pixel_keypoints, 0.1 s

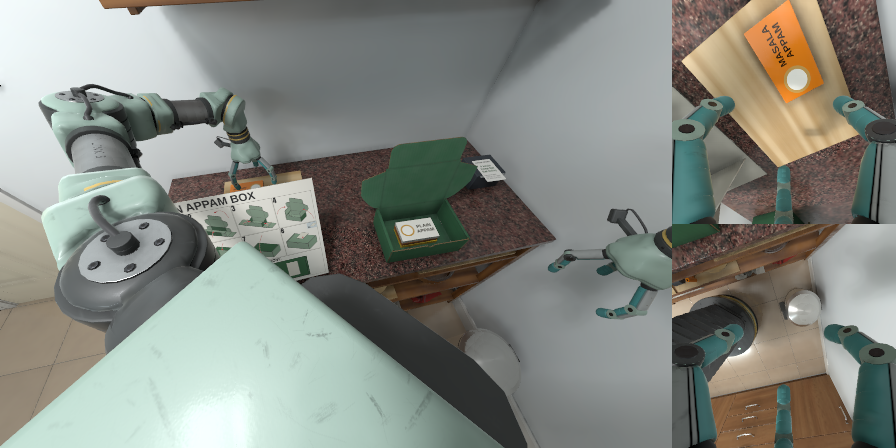R 528 122 469, 1 56 83, 83 45 -32, 101, tips 0 -59 147, 51 29 147, -51 29 146. L -278 -165 777, 1 57 82, -21 -80 56, 121, tips 0 68 147, 59 -35 147, -59 -34 146. Base. Head 37 55. Camera 1485, 0 -57 -82

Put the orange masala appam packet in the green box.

R815548500714562502787610498i500500500m500500500 L396399561408418554408461553t500501500i500499499m500499500 B500500500
